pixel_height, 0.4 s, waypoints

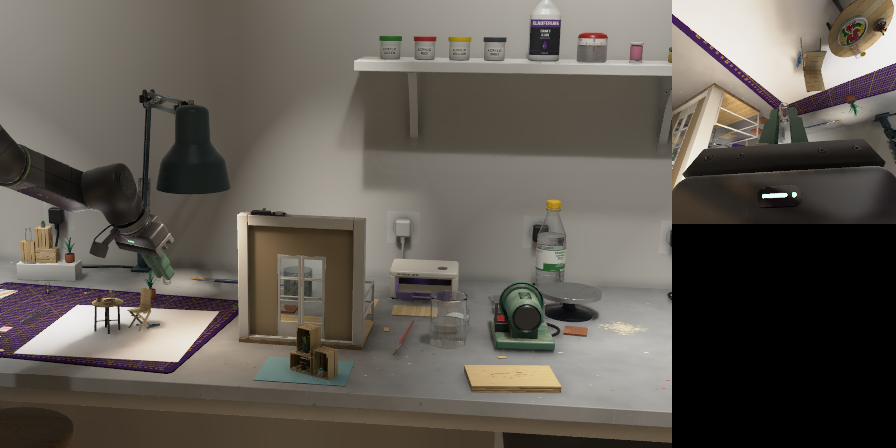R -332 501 1871, 33 83 45, -81 0 59, 14. Base. Camera 624, 0 21 98, 100 -1 0

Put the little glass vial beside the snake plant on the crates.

R176289118500476499498 B500500500
